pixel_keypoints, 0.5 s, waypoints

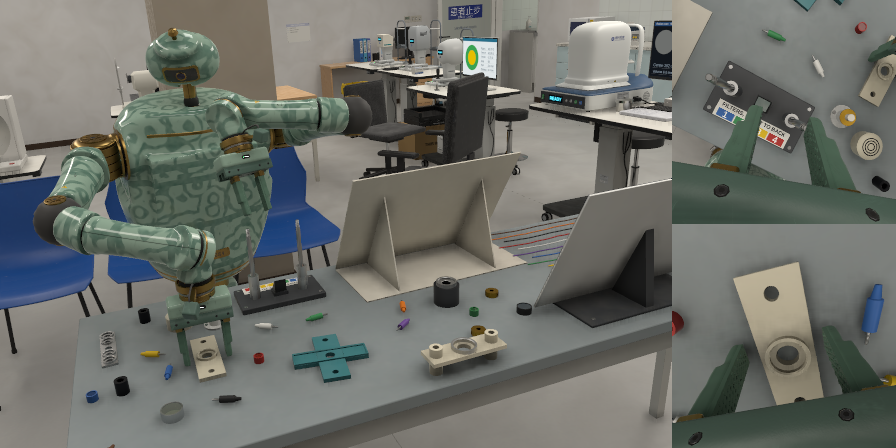R -239 240 1103, 8 94 34, -94 18 -29, 66. L -169 -35 1260, 30 95 -2, -81 25 -53, 38. Base. Camera 603, -7 -94 -34

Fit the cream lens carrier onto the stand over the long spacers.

R362606501384689496359697506 L403394500 B500500500
